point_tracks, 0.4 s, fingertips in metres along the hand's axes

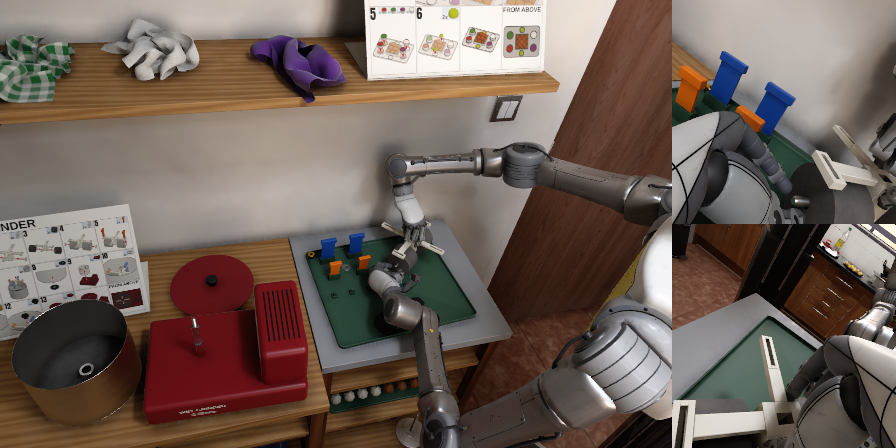R 234 43 1466, -1 73 68, 37 64 -68, 18, tips 15 28 133, 17 77 135, 7 48 68, -11 46 60. L 173 134 1427, 45 -16 88, 84 39 -36, 7, tips 16 -33 134, 16 -67 136, 7 -47 80, -11 -44 71. Base. Camera 1915, 7 -73 -67
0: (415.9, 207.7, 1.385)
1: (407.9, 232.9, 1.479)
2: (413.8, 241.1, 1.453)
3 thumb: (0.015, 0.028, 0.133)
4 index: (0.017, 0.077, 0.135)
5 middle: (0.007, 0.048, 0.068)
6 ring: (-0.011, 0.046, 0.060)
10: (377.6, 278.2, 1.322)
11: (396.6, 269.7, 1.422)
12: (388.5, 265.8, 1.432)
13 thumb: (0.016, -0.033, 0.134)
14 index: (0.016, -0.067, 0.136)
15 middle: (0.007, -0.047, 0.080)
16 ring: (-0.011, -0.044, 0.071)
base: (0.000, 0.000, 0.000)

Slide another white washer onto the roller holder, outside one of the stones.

0: (415.9, 207.6, 1.384)
1: (409.0, 234.3, 1.474)
2: (412.6, 239.4, 1.458)
3 thumb: (0.018, 0.068, 0.115)
4 index: (0.023, 0.034, 0.116)
5 middle: (0.007, 0.049, 0.068)
6 ring: (-0.011, 0.046, 0.061)
10: (378.0, 277.5, 1.324)
11: (396.8, 268.9, 1.424)
12: (389.0, 265.1, 1.434)
13 thumb: (0.016, -0.034, 0.134)
14 index: (0.017, -0.066, 0.135)
15 middle: (0.007, -0.048, 0.080)
16 ring: (-0.011, -0.044, 0.072)
